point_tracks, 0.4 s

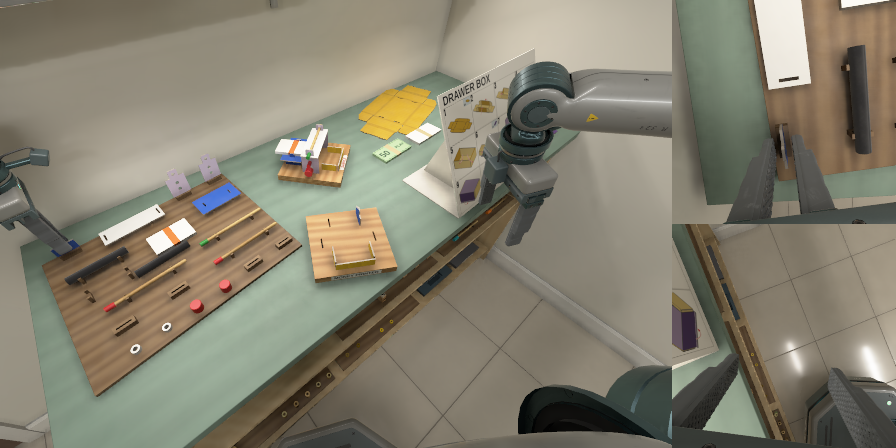R 326 -12 606, 20 61 76, 16 75 -64, 100. L -600 43 659, 0 65 76, 70 54 -47, 19. Base. Camera 576, 0 -65 -76
0: (512.3, 172.6, 0.515)
1: (483.6, 196.2, 0.645)
2: (513.9, 240.5, 0.568)
10: (15.7, 204.1, 0.569)
11: (62.0, 248.0, 0.650)
12: (57.1, 237.7, 0.669)
base: (0.000, 0.000, 0.000)

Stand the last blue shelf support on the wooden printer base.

0: (512.5, 172.7, 0.515)
1: (483.8, 196.2, 0.645)
2: (514.0, 240.5, 0.568)
10: (17.2, 206.1, 0.572)
11: (62.0, 246.9, 0.658)
12: (59.5, 241.6, 0.667)
